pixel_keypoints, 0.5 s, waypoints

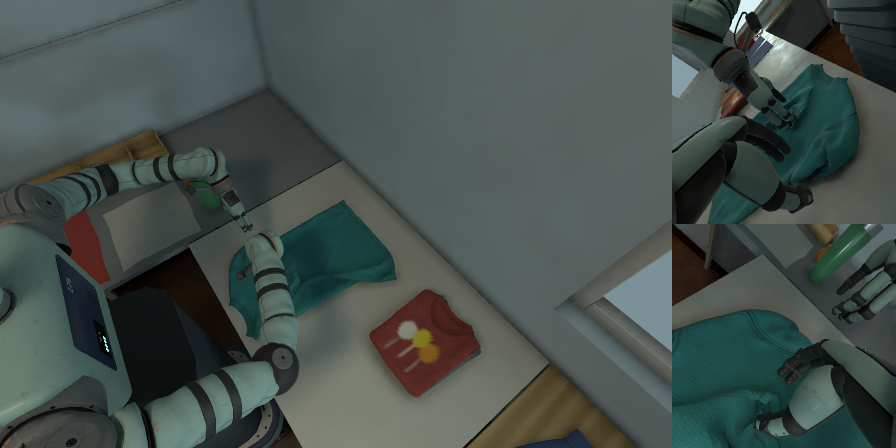R -200 133 1030, 13 72 69, -44 -58 69, 46, tips 12 10 105, 18 69 105, 4 69 105. L -283 -2 1065, 3 56 82, -68 -60 43, 42, tips 13 -12 105, 18 -67 105, 4 -66 105. Base. Camera 980, -3 -56 -83

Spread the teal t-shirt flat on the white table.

R436523425449578443441545445t500499500i500500500m500500500 L397468512402496509411512513t500494500i500505500m500504500 B501500500
